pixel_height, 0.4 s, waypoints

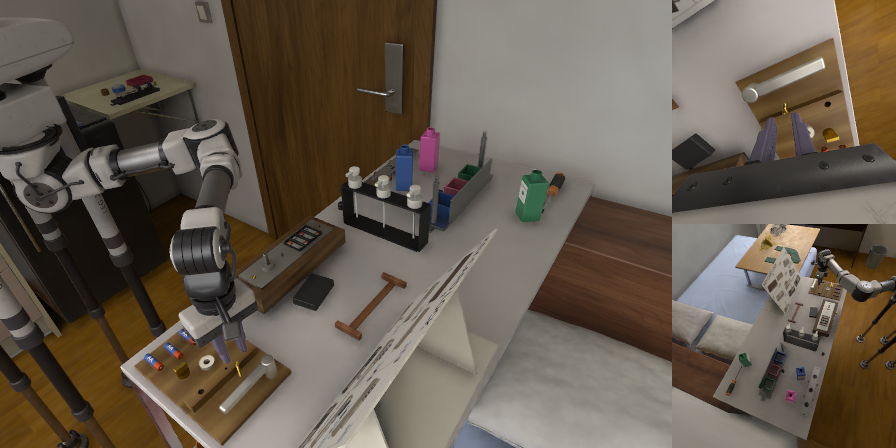R -224 609 485, 0 100 0, -73 0 -68, 22. Base. Camera 679, -4 59 81, 100 7 0

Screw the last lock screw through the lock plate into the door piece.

R233353062500490500500 B500500500
